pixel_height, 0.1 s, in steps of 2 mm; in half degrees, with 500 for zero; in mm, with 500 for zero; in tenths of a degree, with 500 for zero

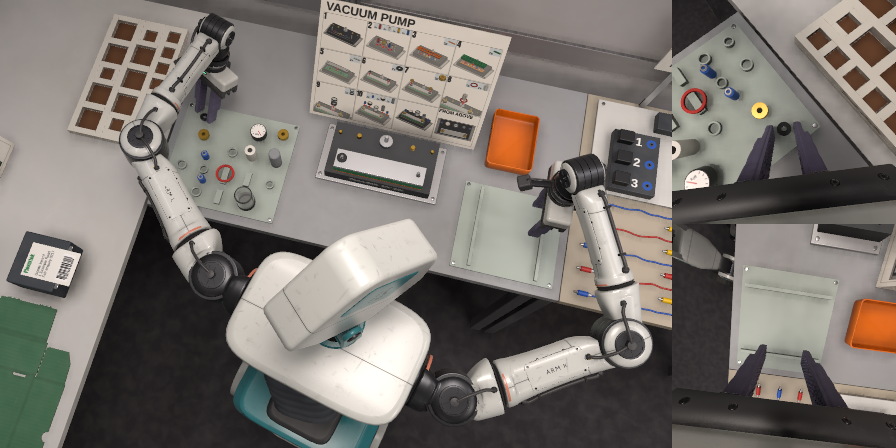R 430 1285 409, 0 100 0, 24 0 97, 56. L -331 1389 720, -27 93 -26, -72 -1 69, 32. Base. Camera 2267, 0 96 29, 100 1 0

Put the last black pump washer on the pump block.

R536217491500500500500 L204113436501500500468 B500500500
